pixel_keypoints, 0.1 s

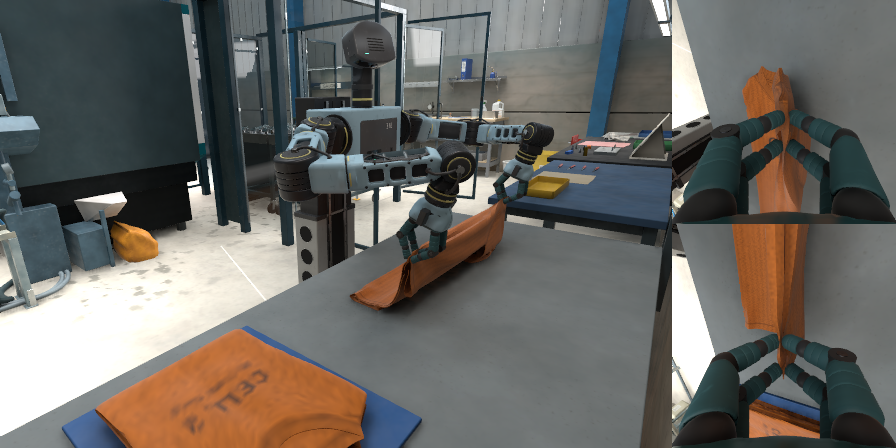R 174 65 867, -24 84 49, 73 49 -47, 0, tips 18 -10 129, 19 6 127, -19 8 128, -19 -9 129. L 556 -84 1305, -24 84 49, 73 48 -47, 1, tips 19 11 128, 19 -6 127, -19 -8 128, -19 9 128. Base. Camera 486, -2 -95 -31

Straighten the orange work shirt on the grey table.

R608493492582557494590564494t500524486i500469476m500466474r500536473 L690423495675473498671471494t500476486i500531477m500533476r500465475 B500500500
